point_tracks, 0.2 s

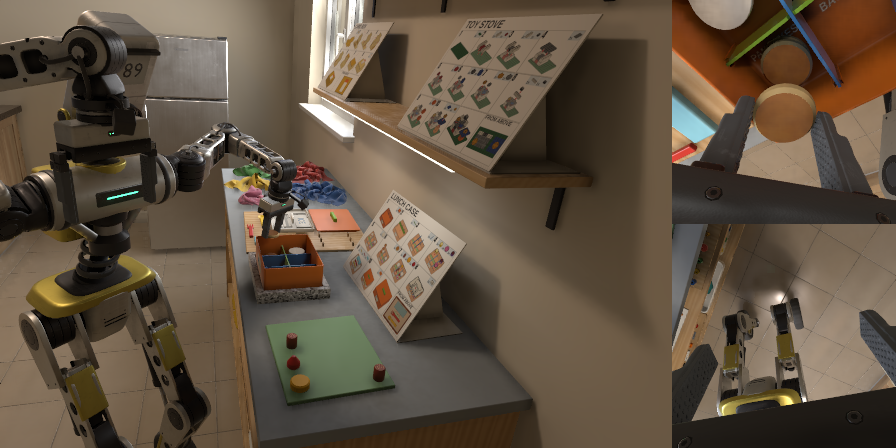R -326 -30 675, -7 93 37, -57 27 -78, 110. L -201 23 1434, -24 85 47, -57 27 -78, 45. Base. Camera 697, 7 -93 -37
0: (102.3, 119.4, 0.630)
1: (151.0, 192.5, 0.725)
2: (66.5, 213.3, 0.624)
10: (277.3, 196.4, 1.378)
11: (263.1, 233.3, 1.409)
12: (277.3, 227.4, 1.459)
base: (0.000, 0.000, 0.000)

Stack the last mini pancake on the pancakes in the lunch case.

0: (102.2, 119.1, 0.630)
1: (151.0, 192.3, 0.725)
2: (66.4, 213.1, 0.624)
10: (277.2, 199.1, 1.382)
11: (263.2, 235.8, 1.414)
12: (277.1, 230.0, 1.463)
